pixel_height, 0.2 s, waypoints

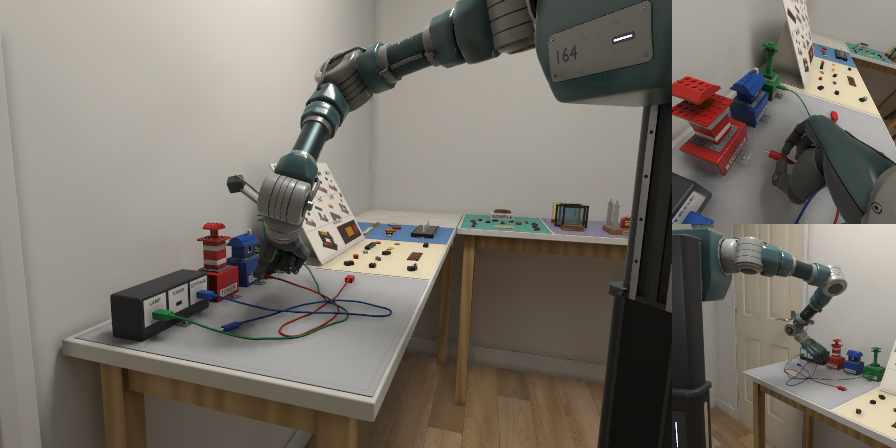R -136 233 814, -40 90 15, 34 -1 94, 2, tips 19 34 107, 18 56 109, 7 45 63, -10 43 56, -22 42 51. Base. Camera 281, 0 15 99, 100 -1 0

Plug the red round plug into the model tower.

R248285030499493501499t501511494i502490494m500499500r500500500l501499501 B500500499
